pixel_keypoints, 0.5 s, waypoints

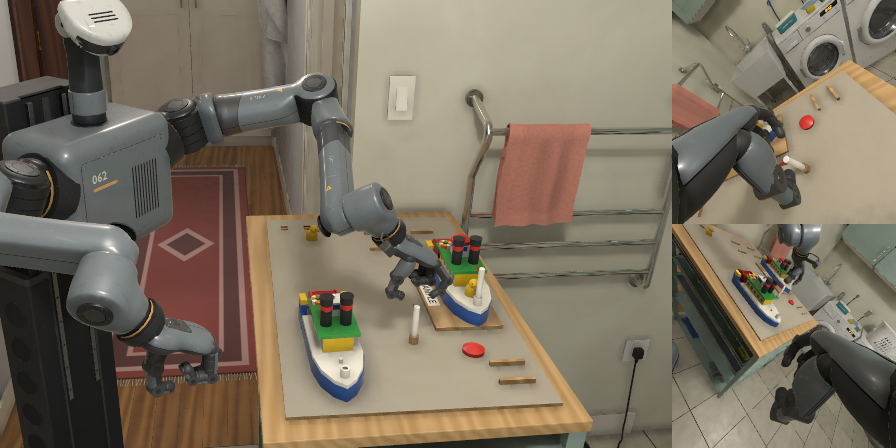R -213 231 1038, -3 91 42, 85 -20 49, 18, tips 17 22 108, 26 70 109, 6 44 75, -13 41 67. L 153 140 1402, -6 90 43, -95 9 -31, 31, tips 17 -14 109, 27 -79 110, 6 -44 75, -13 -40 67. Base. Camera 1711, 4 -90 -42

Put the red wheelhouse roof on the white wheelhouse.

R346633500337748499365734501t500500500i500500500m500500500r500500499 L645589525626669526647665523t500500500i500500500m500500500r500500500 B500500500
